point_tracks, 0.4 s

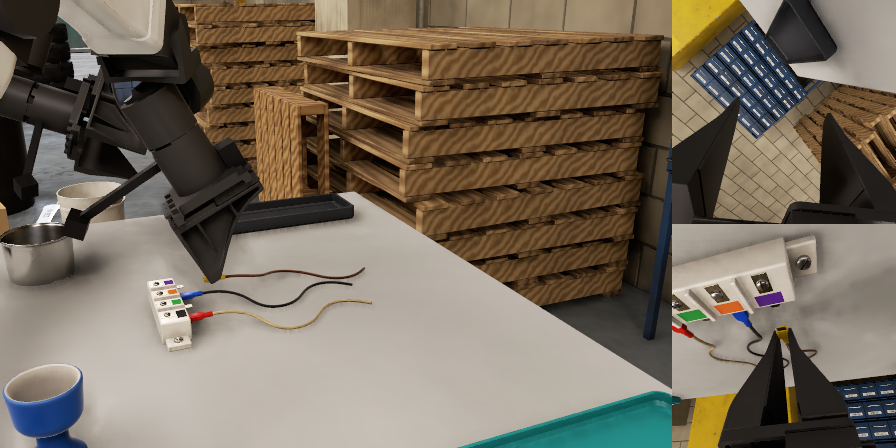R -136 51 705, 44 80 41, -34 -28 90, 9. L -278 -85 892, 91 26 32, -41 38 83, 75. Camera 302, -1 -95 -32
0: (147.5, 178.2, 0.656)
1: (211.3, 274.6, 0.692)
2: (206.9, 265.5, 0.718)
10: (39.7, 134.5, 0.853)
11: (127.3, 176.6, 0.932)
12: (137.6, 144.5, 0.853)

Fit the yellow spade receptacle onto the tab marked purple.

0: (146.0, 180.1, 0.655)
1: (209.5, 274.8, 0.696)
2: (206.5, 268.3, 0.714)
